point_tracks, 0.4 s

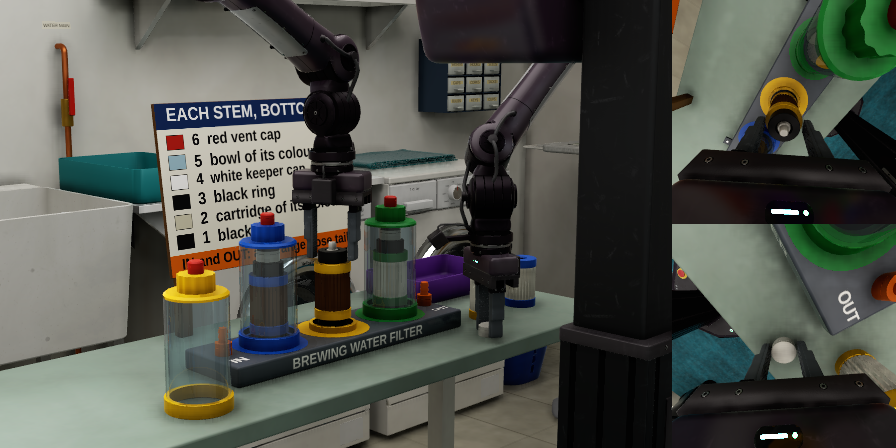R 243 162 1615, 1 99 16, -27 -15 95, 38. L -6 40 1531, 0 99 16, 94 5 -34, 54. Base. Camera 1218, 0 -99 -16
0: (489.3, 250.8, 1.595)
1: (495.9, 329.7, 1.587)
2: (480.9, 320.6, 1.642)
10: (331.0, 170.4, 1.511)
11: (354.6, 251.3, 1.518)
12: (308.4, 248.3, 1.543)
base: (0.000, 0.000, 0.000)

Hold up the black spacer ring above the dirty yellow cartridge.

0: (489.2, 251.6, 1.596)
1: (501.0, 333.5, 1.570)
2: (476.0, 318.4, 1.662)
10: (331.0, 170.2, 1.512)
11: (347.6, 250.6, 1.523)
12: (315.1, 248.5, 1.540)
